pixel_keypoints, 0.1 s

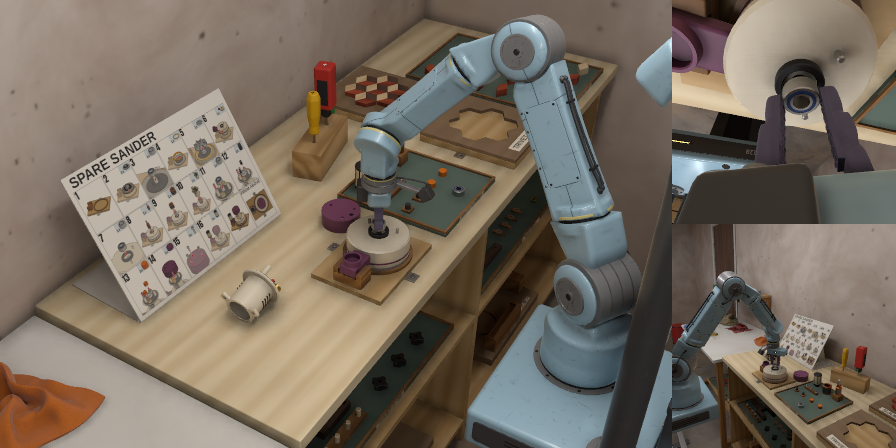R 84 -3 1732, 1 80 60, 5 -60 80, 26. Base. Camera 1948, -1 -80 -60

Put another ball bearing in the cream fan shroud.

R542423502541504508541495496
